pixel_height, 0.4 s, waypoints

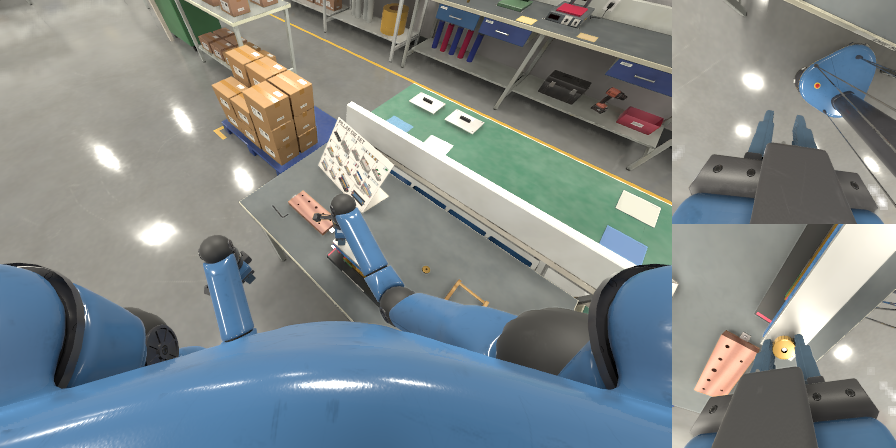R 21 785 388, 0 100 0, 1 0 -100, 31. L -303 749 228, 0 100 0, 80 0 -60, 30. Base. Head 0 60. Camera 928, 0 87 50, 100 0 0

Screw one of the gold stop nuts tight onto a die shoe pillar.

R341237144500594500470 L246275179 B500500500 E503500
